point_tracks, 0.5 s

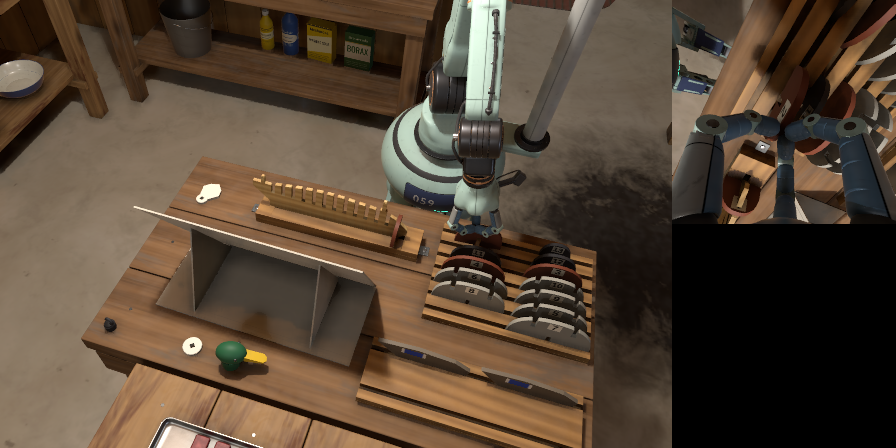R 295 12 1201, 14 66 73, -24 74 -63, 5, tips 0 -13 132, 6 6 130, -7 6 131. Base. Camera 1882, 2 -63 -77
0: (476.6, 188.4, 1.113)
1: (474.9, 224.2, 1.209)
2: (473.8, 233.2, 1.193)
3: (0.000, -0.013, 0.132)
4: (0.006, 0.006, 0.130)
5: (-0.007, 0.006, 0.131)
base: (0.000, 0.000, 0.000)

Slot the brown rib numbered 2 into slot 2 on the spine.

0: (455.5, 165.4, 1.060)
1: (450.4, 202.4, 1.160)
2: (454.8, 209.3, 1.148)
3: (0.000, -0.005, 0.127)
4: (0.005, -0.002, 0.127)
5: (-0.004, -0.002, 0.127)
